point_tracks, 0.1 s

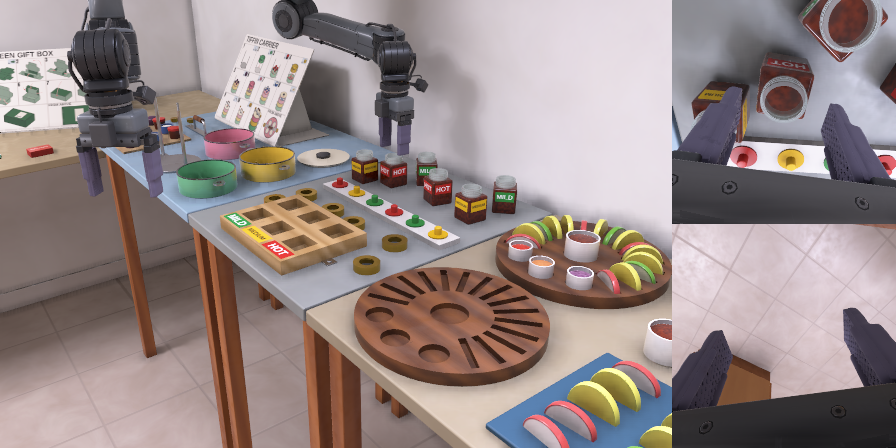R -338 -59 1023, 5 93 38, 98 2 -18, 94. L 140 -189 1532, 3 91 42, 46 36 -81, 68. Base. Camera 573, -3 -91 -42
0: (111.0, 112.3, 0.978)
1: (92.0, 185.9, 1.033)
2: (157.6, 186.9, 1.012)
10: (393.6, 95.0, 1.481)
11: (403.3, 149.3, 1.496)
12: (383.5, 139.8, 1.567)
base: (0.000, 0.000, 0.000)

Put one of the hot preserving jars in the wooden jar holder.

10: (393.1, 101.0, 1.486)
11: (402.8, 155.1, 1.501)
12: (383.0, 145.4, 1.572)
